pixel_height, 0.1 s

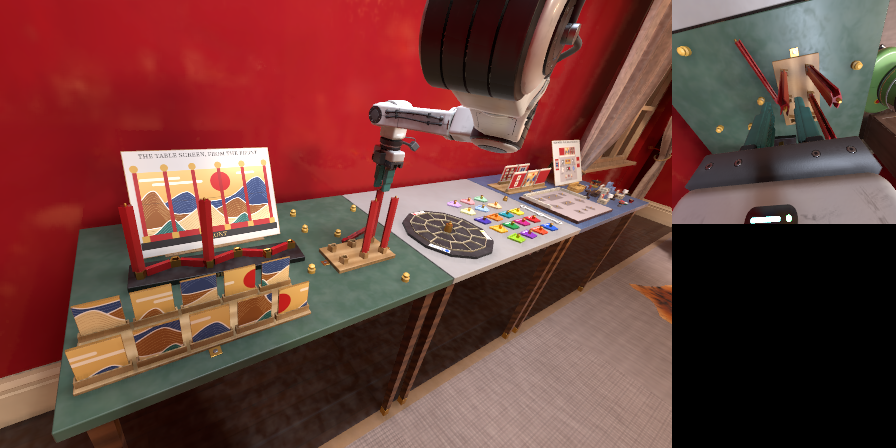R 196 347 945, 0 100 0, 53 0 -85, 30. Base. Camera 570, 6 47 88, 99 -13 0

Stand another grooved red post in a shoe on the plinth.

R380190204500500500500 B500500500
